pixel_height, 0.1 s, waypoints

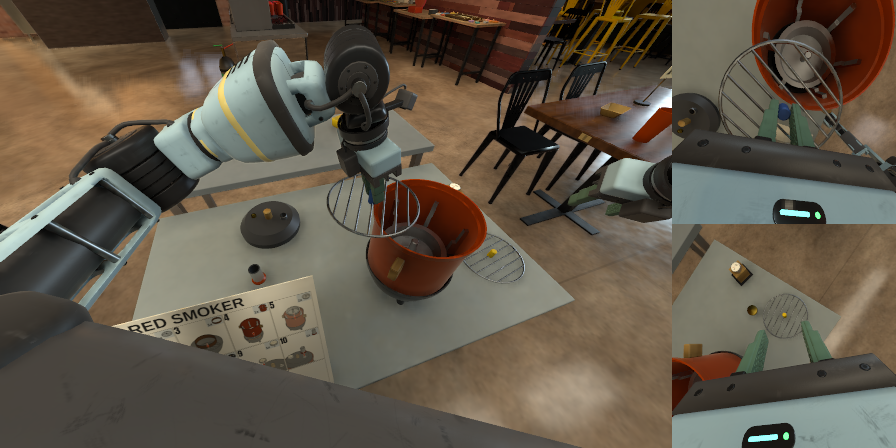R 477 287 297, 26 82 52, 89 0 -45, 47. L 73 279 321, 25 96 10, 41 -1 -91, 17. Base. Head 12 49. Camera 629, 0 75 66, 100 0 0

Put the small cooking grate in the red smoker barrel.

R595203342500500500500 L418194340501535499483 B499500500 E499500
